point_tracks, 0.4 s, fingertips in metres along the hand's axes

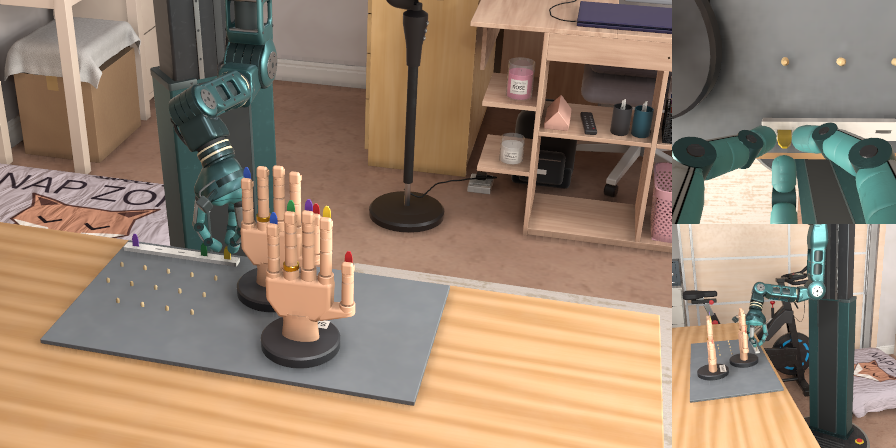R -193 32 1798, -1 88 48, -72 -34 61, 15, tips 0 -16 153, 14 8 153, -14 8 153. Base. Camera 1792, 1 -88 -48
0: (222.2, 179.7, 1.741)
1: (232.0, 244.4, 1.788)
2: (219.0, 237.5, 1.809)
3 thumb: (0.000, -0.016, 0.153)
4 index: (0.014, 0.008, 0.153)
5 middle: (-0.014, 0.008, 0.153)
base: (0.000, 0.000, 0.000)

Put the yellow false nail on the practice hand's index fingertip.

0: (222.8, 184.4, 1.746)
1: (232.1, 248.8, 1.792)
2: (219.7, 242.2, 1.813)
3 thumb: (0.000, -0.015, 0.153)
4 index: (0.013, 0.007, 0.153)
5 middle: (-0.012, 0.007, 0.153)
